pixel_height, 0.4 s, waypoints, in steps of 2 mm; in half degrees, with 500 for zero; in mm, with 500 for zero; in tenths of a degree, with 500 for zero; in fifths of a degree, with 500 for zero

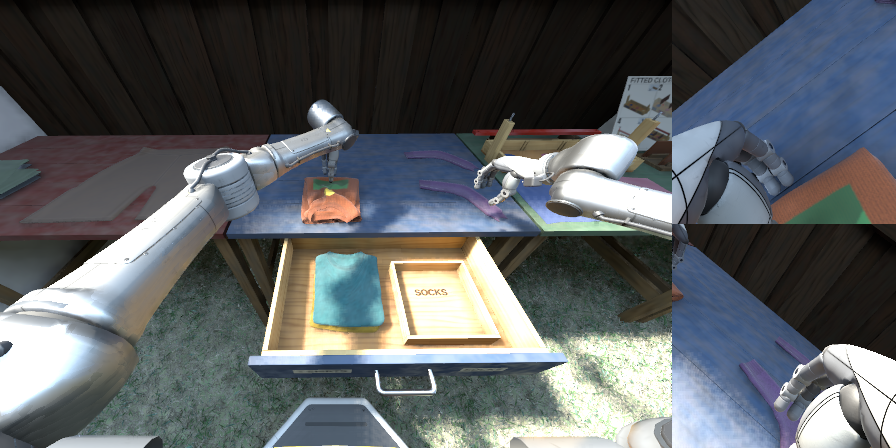R 420 384 503, -4 98 20, -16 -21 96, 44, tips 14 21 134, 24 80 135, 6 81 135, -11 81 131. L -15 455 702, 0 98 -19, 0 -19 -98, 48, tips 13 -19 134, 25 -82 135, 7 -83 135, -11 -83 132. Base. Head 0 45. Camera 1302, 0 71 70, 100 0 0

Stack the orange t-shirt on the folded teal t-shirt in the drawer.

R486192459500500500499t500500500 L331180410501500500499t500499500i500501500r500500500 B500500500 E499500
